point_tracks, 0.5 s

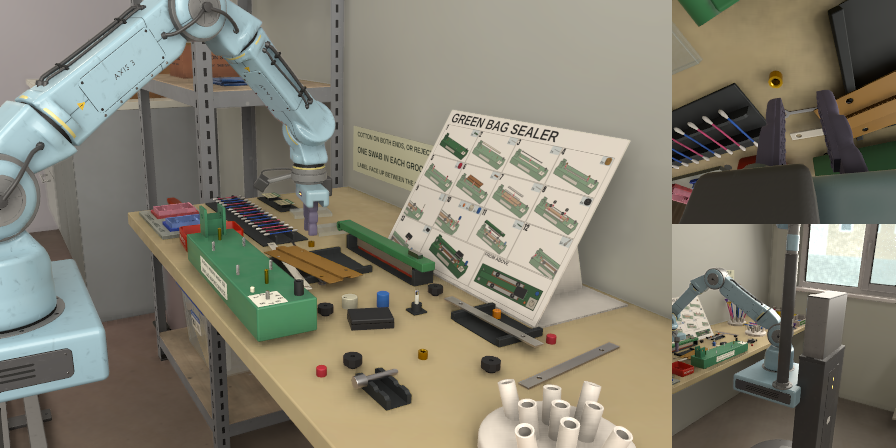R -53 1 1322, -1 96 27, 26 27 -93, 26. Base. Camera 417, 0 -96 -28
0: (307.8, 163.6, 1.289)
1: (305.6, 220.7, 1.343)
2: (310.8, 226.9, 1.301)
base: (0.000, 0.000, 0.000)

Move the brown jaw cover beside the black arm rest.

0: (306.7, 163.9, 1.208)
1: (313.3, 225.3, 1.259)
2: (299.0, 230.8, 1.222)
